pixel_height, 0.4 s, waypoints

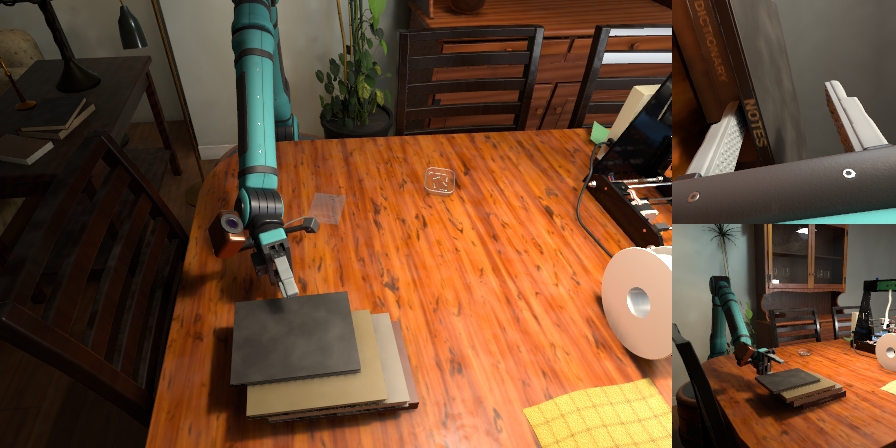R -74 593 423, 37 12 -92, 1 -99 -13, 65. Camera 680, 0 69 72, 100 0 0

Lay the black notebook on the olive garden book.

R294279111500500500500
